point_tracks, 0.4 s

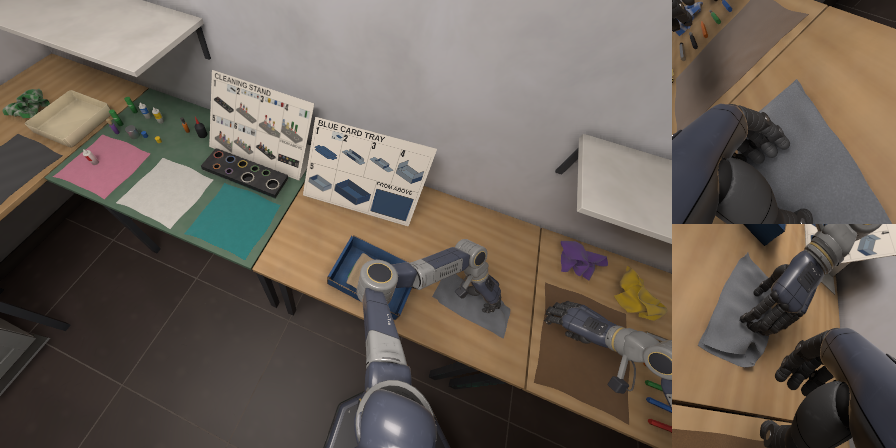R 621 286 866, 13 33 94, -73 -61 31, 39, tips 14 20 124, 21 74 125, 4 74 125, -13 74 122, -28 76 109. L 452 254 1018, -5 51 86, -85 -48 23, 61, tips 15 -9 124, 21 -85 125, 4 -85 125, -13 -85 122, -28 -88 109. Base. Camera 1004, 5 -50 -86
0: (585.8, 325.3, 0.754)
1: (569.3, 333.9, 0.857)
2: (548.9, 318.6, 0.875)
3: (0.014, 0.020, 0.124)
4: (0.021, 0.074, 0.125)
5: (0.004, 0.074, 0.125)
6: (-0.013, 0.074, 0.122)
7: (-0.028, 0.076, 0.109)
10: (491.5, 288.6, 0.915)
11: (462.0, 294.2, 1.027)
12: (485.6, 307.6, 1.008)
13: (0.015, -0.009, 0.124)
14: (0.021, -0.085, 0.125)
15: (0.004, -0.085, 0.125)
16: (-0.013, -0.085, 0.122)
17: (-0.028, -0.088, 0.109)
base: (0.000, 0.000, 0.000)

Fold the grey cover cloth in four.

0: (585.8, 325.4, 0.753)
1: (569.3, 333.9, 0.856)
2: (548.8, 318.6, 0.875)
3: (0.015, 0.019, 0.124)
4: (0.021, 0.073, 0.125)
5: (0.004, 0.073, 0.125)
6: (-0.013, 0.075, 0.122)
10: (489.9, 289.5, 0.923)
11: (460.8, 294.9, 1.035)
12: (484.2, 308.2, 1.017)
13: (0.015, -0.008, 0.124)
14: (0.021, -0.084, 0.125)
15: (0.004, -0.084, 0.125)
17: (-0.028, -0.087, 0.109)
